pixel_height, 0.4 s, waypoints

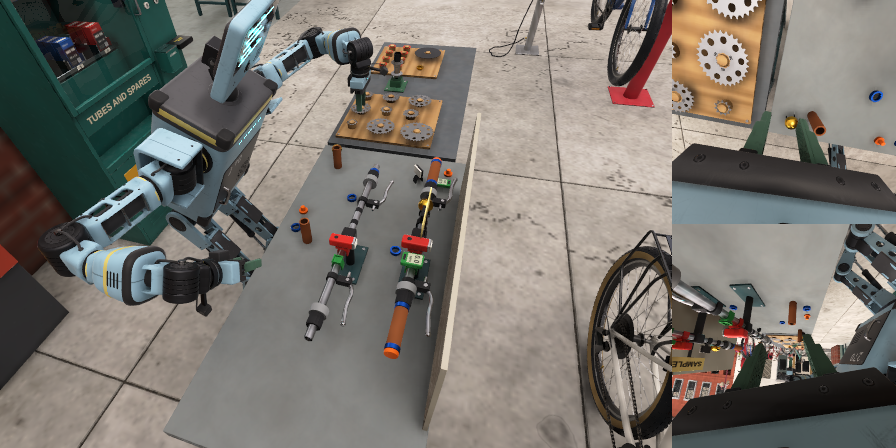R -271 758 610, 40 60 69, -92 25 31, 52. L 47 766 1359, 0 100 0, -31 0 -95, 36. Base. Camera 987, -5 72 69, 100 6 0

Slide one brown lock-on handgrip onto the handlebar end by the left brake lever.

R246262229 L349116197503510511518
